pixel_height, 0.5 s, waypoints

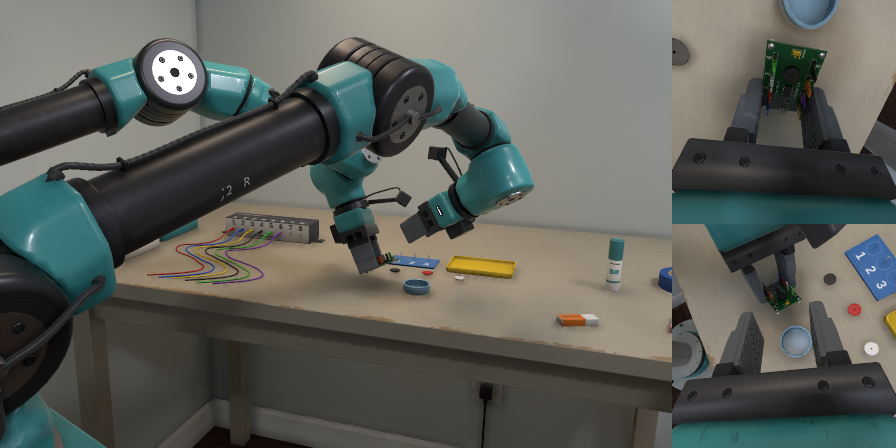R 150 276 1118, -61 57 54, 66 -1 75, 46. L 67 357 1163, 34 89 -29, -29 -19 -94, 39. Camera 398, 0 23 97, 100 -1 0

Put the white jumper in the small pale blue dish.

R398225119500500500500 L370260044510545470462
